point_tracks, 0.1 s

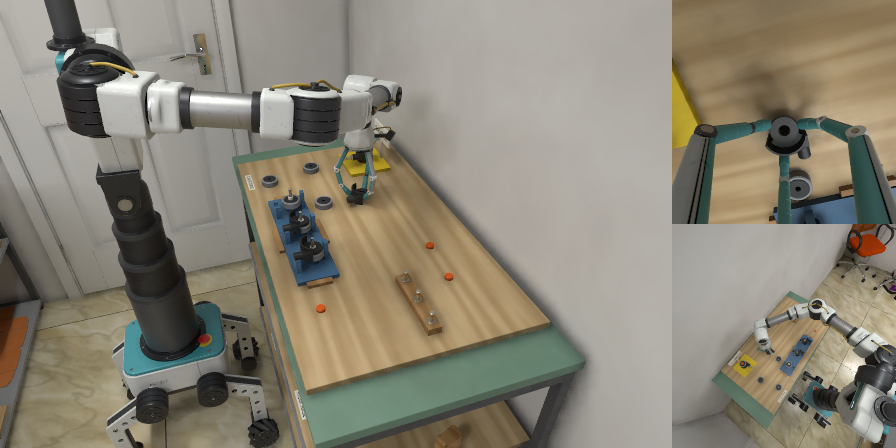R 68 -92 1383, 3 81 58, -47 53 -71, 42, tips 0 -27 199, 24 14 200, -24 15 199. Base. Camera 782, -3 -81 -59
0: (358.9, 152.4, 1.313)
1: (363.7, 185.2, 1.405)
2: (354.1, 195.8, 1.361)
3: (0.000, -0.027, 0.199)
4: (0.024, 0.014, 0.200)
5: (-0.024, 0.015, 0.199)
base: (0.000, 0.000, 0.000)

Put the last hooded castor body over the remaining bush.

0: (358.9, 152.4, 1.313)
1: (362.5, 186.5, 1.399)
2: (355.3, 194.4, 1.366)
3: (0.000, -0.011, 0.194)
4: (0.002, 0.001, 0.192)
5: (-0.003, 0.002, 0.192)
